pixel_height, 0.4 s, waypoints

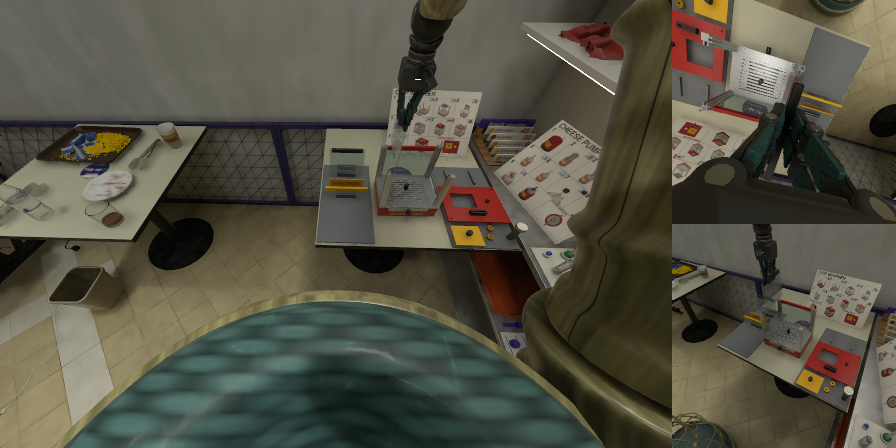R 208 364 668, 0 100 7, -100 0 3, 11. Base. Camera 767, 0 81 58, 100 0 0

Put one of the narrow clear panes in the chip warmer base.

R398116401501500501489 B500500500
